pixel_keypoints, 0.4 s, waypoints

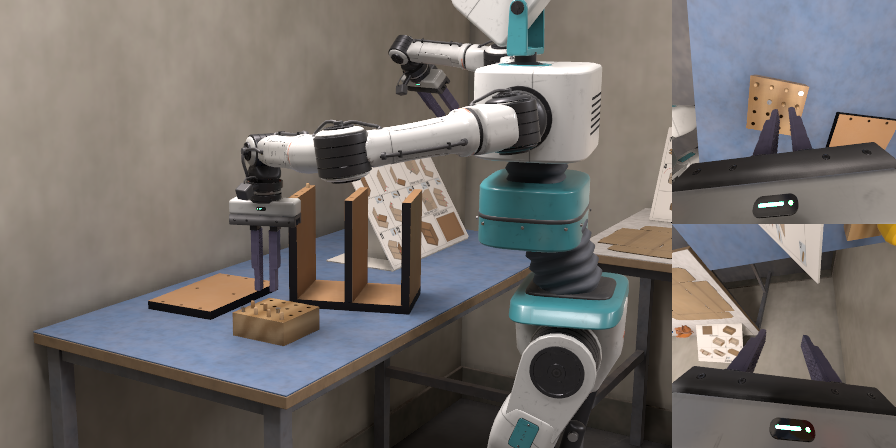R 316 -300 2752, 55 60 58, -63 -17 76, 66. L -133 115 1910, 0 98 21, -97 -4 23, 18. Base. Camera 605, 0 -98 -21

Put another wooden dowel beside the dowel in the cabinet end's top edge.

R591293500 L428507497419597497438598497 B500500500
